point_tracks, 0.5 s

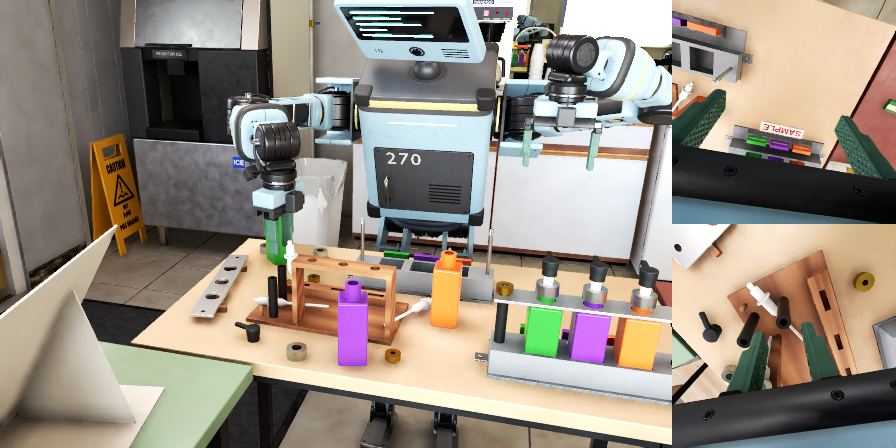R -110 41 1174, 0 94 34, 49 -30 82, 35. L 443 -124 1178, 0 94 35, 97 8 -23, 110. Base. Camera 576, 0 -94 -34
0: (278.1, 185.5, 1.133)
1: (272.0, 248.1, 1.152)
2: (287.6, 239.1, 1.197)
10: (564.8, 100.1, 1.137)
11: (591.5, 162.8, 1.163)
12: (522.7, 158.9, 1.193)
base: (0.000, 0.000, 0.000)

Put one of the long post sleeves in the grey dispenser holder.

0: (278.4, 191.2, 1.136)
1: (271.4, 254.1, 1.152)
2: (288.8, 243.8, 1.202)
10: (564.8, 100.1, 1.137)
11: (591.5, 162.8, 1.163)
12: (522.8, 158.9, 1.193)
